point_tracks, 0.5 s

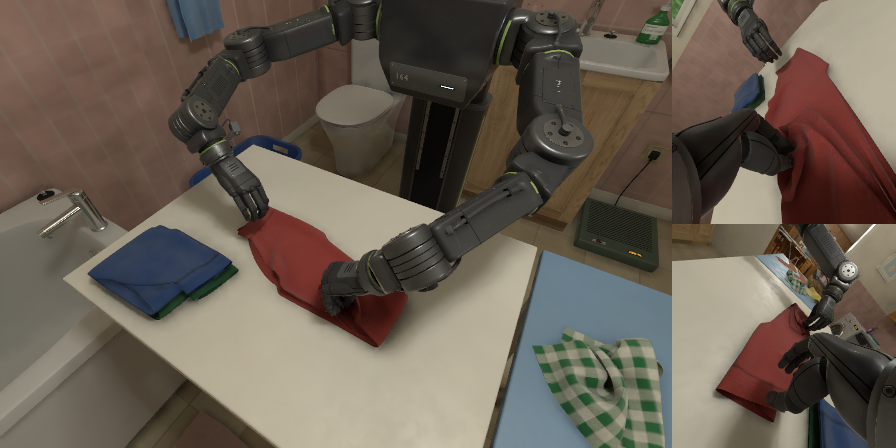R -171 -34 719, 8 74 67, 77 38 -52, 34, tips 13 16 104, 18 62 105, 4 63 105, -11 63 103, -23 65 91. L 11 130 598, -5 72 69, 90 33 -28, 0, tips 12 -32 105, 18 -42 106, 4 -41 106, -11 -39 103, -24 -39 92. Base. Camera 540, -2 -71 -71
0: (237.8, 157.0, 0.639)
1: (245.2, 202.3, 0.733)
2: (261.7, 211.4, 0.705)
3: (0.013, 0.016, 0.104)
4: (0.018, 0.062, 0.105)
5: (0.004, 0.063, 0.105)
6: (-0.011, 0.063, 0.103)
7: (-0.023, 0.065, 0.091)
10: (346.7, 251.9, 0.515)
11: (346.6, 299.9, 0.595)
12: (336.2, 295.4, 0.600)
13: (0.012, -0.032, 0.105)
14: (0.018, -0.042, 0.106)
15: (0.004, -0.041, 0.106)
16: (-0.011, -0.039, 0.103)
17: (-0.024, -0.039, 0.092)
base: (0.000, 0.000, 0.000)

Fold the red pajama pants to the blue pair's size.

0: (237.9, 157.1, 0.639)
1: (245.3, 202.3, 0.732)
2: (261.7, 211.4, 0.705)
10: (334.9, 245.9, 0.510)
11: (338.7, 296.0, 0.588)
12: (328.2, 291.7, 0.595)
13: (0.014, -0.048, 0.099)
14: (0.017, -0.033, 0.102)
15: (0.003, -0.037, 0.104)
16: (-0.011, -0.039, 0.102)
17: (-0.023, -0.039, 0.092)
